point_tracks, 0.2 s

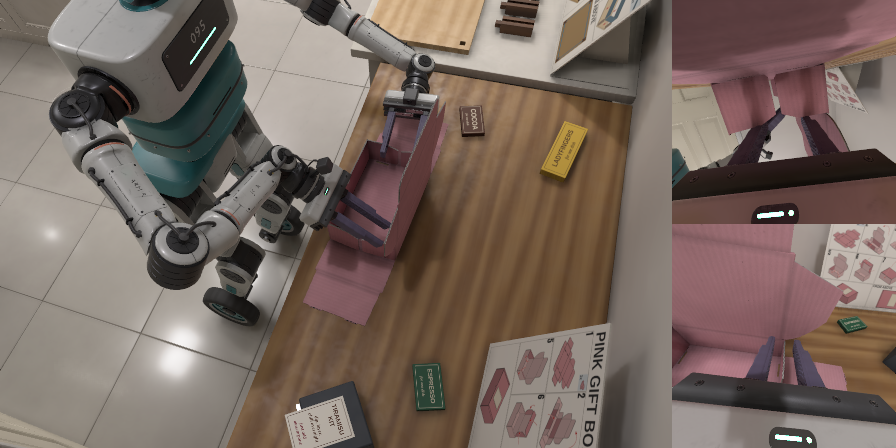R 92 19 1153, 80 52 30, -39 83 -40, 34. L 146 -165 1276, -26 87 -42, 96 16 -24, 61. Base. Camera 1133, -10 -48 -87
0: (333.0, 201.5, 1.117)
1: (383.4, 221.2, 1.164)
2: (374.3, 242.8, 1.142)
10: (408.4, 111.5, 1.326)
11: (415.4, 154.4, 1.266)
12: (381.0, 149.7, 1.285)
base: (0.000, 0.000, 0.000)

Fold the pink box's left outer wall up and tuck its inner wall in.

0: (335.8, 214.3, 1.149)
1: (385.2, 233.0, 1.194)
2: (376.3, 254.1, 1.172)
10: (406.5, 115.9, 1.344)
11: (413.7, 159.6, 1.287)
12: (378.8, 154.3, 1.306)
